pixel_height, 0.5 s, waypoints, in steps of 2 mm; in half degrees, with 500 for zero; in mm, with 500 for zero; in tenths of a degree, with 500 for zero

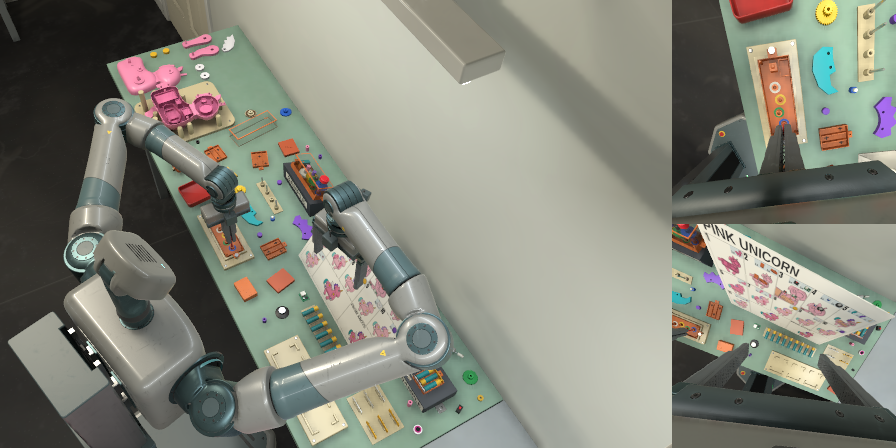R 57 1309 808, 0 100 0, 70 0 -72, 128. L -251 1551 1046, 0 100 0, 88 0 48, 3. Base. Camera 2421, 3 81 58, 100 -4 0

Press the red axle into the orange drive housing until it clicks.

R337264556500500500500 L230238431500500500497
